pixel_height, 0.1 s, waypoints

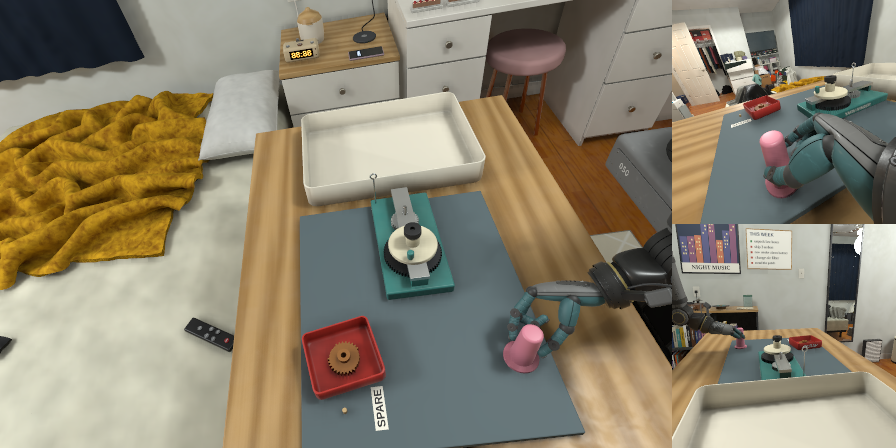R 197 575 252, -52 58 -63, -78 0 63, 16, tips 13 19 105, 13 60 105, 5 36 63. Base. Camera 634, -10 75 66, 99 14 0

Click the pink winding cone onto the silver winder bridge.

R528340060500500500484t501513497i502484496m500500497 B500500500
